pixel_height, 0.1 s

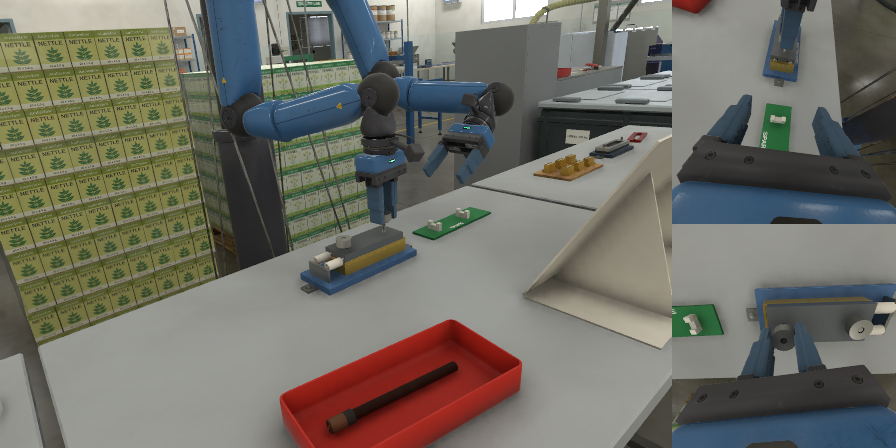R 67 300 829, 0 100 0, -68 0 -73, 29. L 215 262 957, -64 59 -50, -62 0 79, 80. Base. Camera 390, -3 35 94, 100 8 0

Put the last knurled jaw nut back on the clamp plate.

R382214088500499500471 L444171129 B500500500
